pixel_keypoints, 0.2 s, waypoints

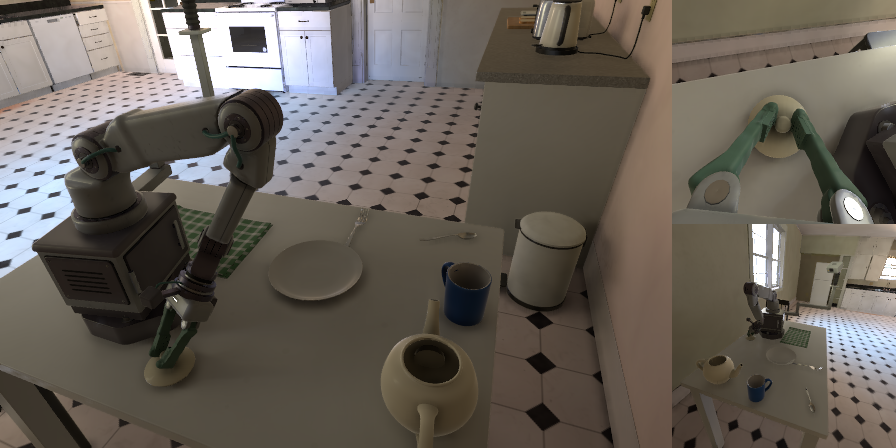R -296 224 708, -44 90 8, -66 -38 65, 17. Camera 601, -5 -84 -55

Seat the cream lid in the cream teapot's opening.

R358588484331687490327677475
